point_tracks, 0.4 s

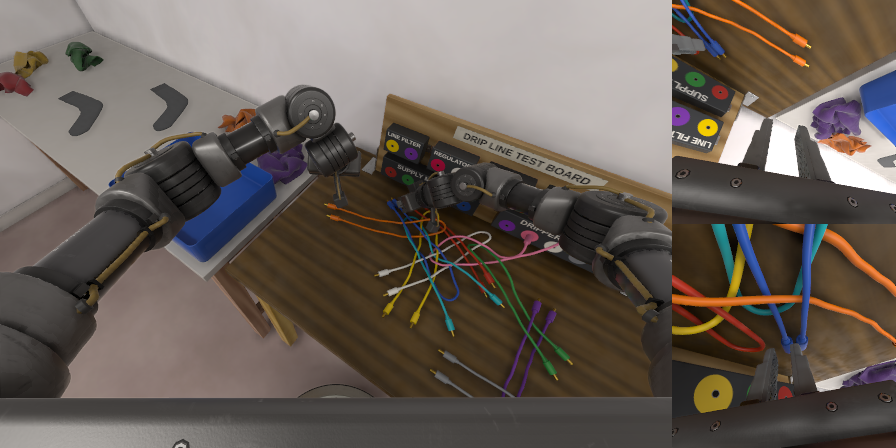R 209 -66 888, -25 6 97, -90 36 -26, 16. L 1 -132 718, 4 -1 100, -100 -6 4, 28. Base. Head 0 54. Camera 724, 0 -58 -81
0: (424.5, 195.4, 0.772)
1: (408.0, 199.4, 0.893)
2: (398.1, 203.5, 0.884)
10: (332.9, 160.0, 0.598)
11: (325.8, 169.6, 0.719)
12: (345.0, 170.6, 0.717)
base: (0.000, 0.000, 0.000)
head: (-0.001, 0.948)

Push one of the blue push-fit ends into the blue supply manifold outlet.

0: (423.4, 198.5, 0.781)
1: (407.2, 202.0, 0.902)
2: (397.4, 206.1, 0.893)
10: (332.7, 160.0, 0.598)
11: (325.7, 169.6, 0.719)
12: (344.9, 170.6, 0.717)
base: (0.000, 0.000, 0.001)
